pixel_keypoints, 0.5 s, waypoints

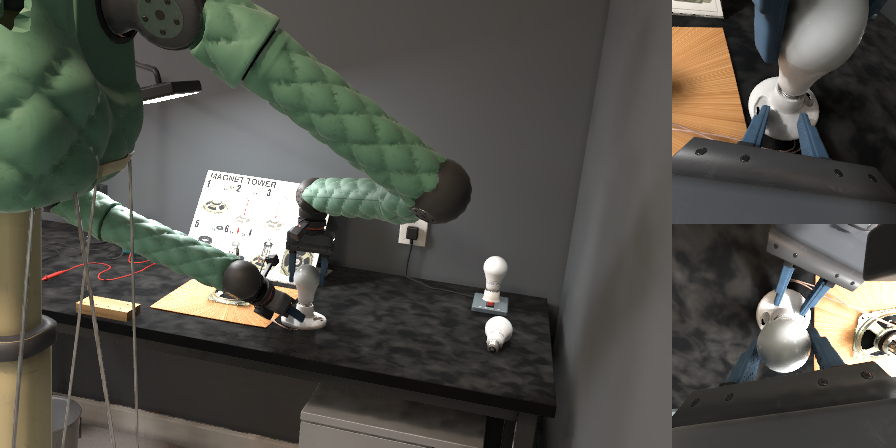R -71 134 1767, -9 97 23, -99 -12 12, 64. L -105 220 1760, 51 46 73, 73 21 -65, 40. Base. Camera 659, 8 -97 -23

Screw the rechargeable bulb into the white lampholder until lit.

R474511500481587489460574511 L428607501466642500447629502 B500500500
